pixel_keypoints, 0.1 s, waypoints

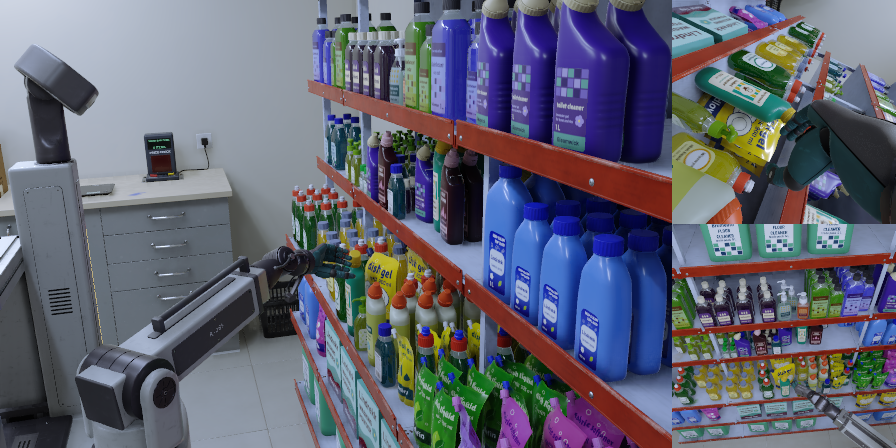R 32 125 1774, 95 23 22, -16 -26 95, 48, tips 15 17 121, 21 80 123, 4 80 123, -12 82 120, -28 83 106. Base. Camera 832, -4 -96 -27

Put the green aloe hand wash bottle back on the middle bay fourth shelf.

R472598513516621511512606515t500498500i500501500m500500500r500499500l500500500 B500500500
